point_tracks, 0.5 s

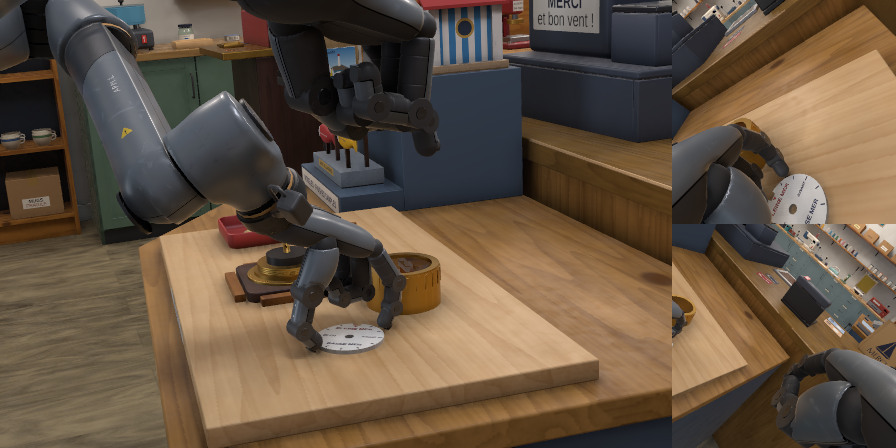R 14 -32 533, 14 94 31, 80 -29 53, 0, tips 35 77 95, 30 110 120, 6 40 65, -13 38 60. L 10 99 872, 7 96 27, -77 22 -60, 41, tips 17 -7 117, 27 -86 119, 6 -44 75, -13 -40 66. Camera 1195, -7 -96 -26
0: (330.1, -46.1, 0.496)
1: (345.3, 172.1, 0.527)
2: (372.4, 163.1, 0.538)
3: (0.035, 0.077, 0.095)
4: (0.030, 0.110, 0.120)
5: (0.006, 0.040, 0.065)
6: (-0.013, 0.038, 0.060)
10: (337.4, 205.2, 0.840)
11: (320.6, 337.1, 0.854)
12: (370.0, 318.2, 0.891)
13: (0.017, -0.007, 0.117)
14: (0.027, -0.086, 0.119)
15: (0.006, -0.044, 0.075)
16: (-0.013, -0.040, 0.066)

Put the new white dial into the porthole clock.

0: (332.0, -45.0, 0.496)
1: (346.9, 173.1, 0.528)
2: (374.0, 164.2, 0.538)
6: (-0.013, 0.037, 0.060)
10: (337.3, 210.6, 0.842)
11: (329.1, 338.6, 0.862)
12: (361.3, 326.3, 0.886)
13: (0.017, -0.017, 0.108)
14: (0.027, -0.075, 0.109)
